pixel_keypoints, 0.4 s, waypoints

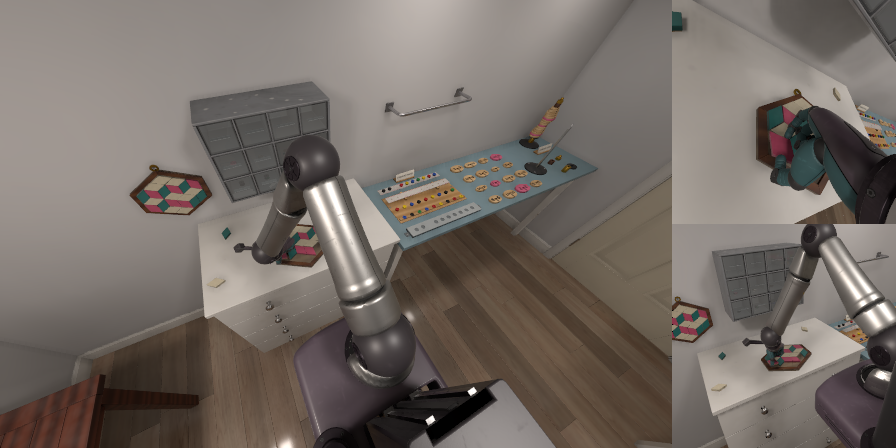R -211 121 881, 0 63 77, 8 -77 63, 17, tips 17 24 107, 17 68 108, 6 44 67, -10 41 59, -22 41 54. Base. Camera 796, 0 -63 -78

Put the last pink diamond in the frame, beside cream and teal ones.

R441517505446548511447541499t500502499i501496499m500500500r500500501l500500500 B500501500
